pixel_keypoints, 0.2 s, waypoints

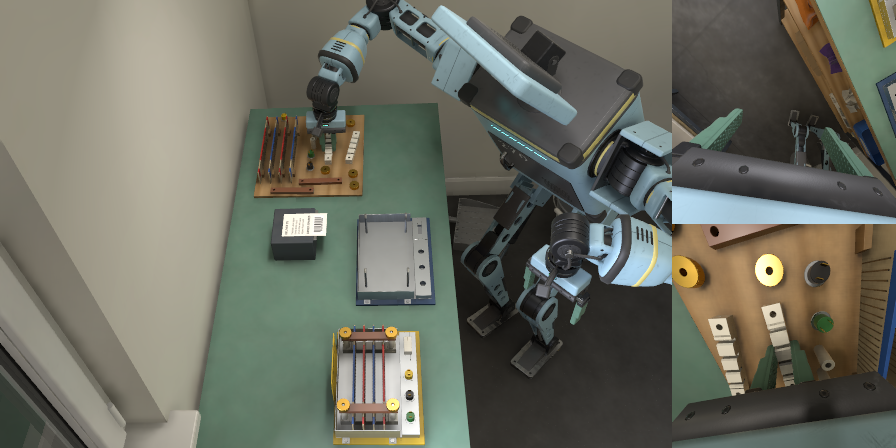R -22 -230 2071, 7 64 76, -100 2 7, 19. L 452 159 1461, 7 65 76, -64 -55 53, 110. Base. Camera 1445, -7 -65 -76

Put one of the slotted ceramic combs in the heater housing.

R488327489494373490487373489 L723560500 B500500500
